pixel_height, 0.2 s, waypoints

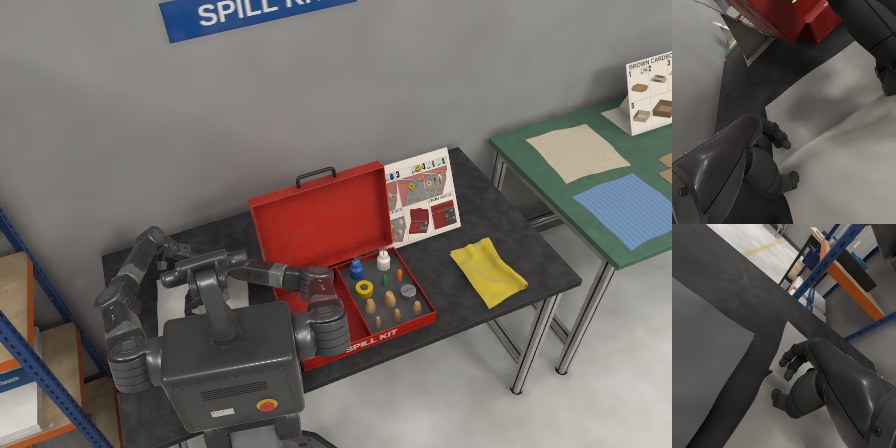R -508 1469 1042, -1 100 0, -95 -1 -31, 29, tips 16 28 123, 23 81 125, 6 62 123, -10 40 61, -21 39 55. L -560 1469 1230, 0 100 1, -95 0 -31, 40, tips 16 -19 124, 23 -67 124, 6 -80 124, -10 -40 61, -21 -40 55. Base. Camera 1484, -4 71 70, 100 5 0

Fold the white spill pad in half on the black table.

R203316012501500498484t500508499i500487499m500494499r500500497l501500499 L197272012500500499480t501486497i500506499m500508499r500500498l500500498 B500500500
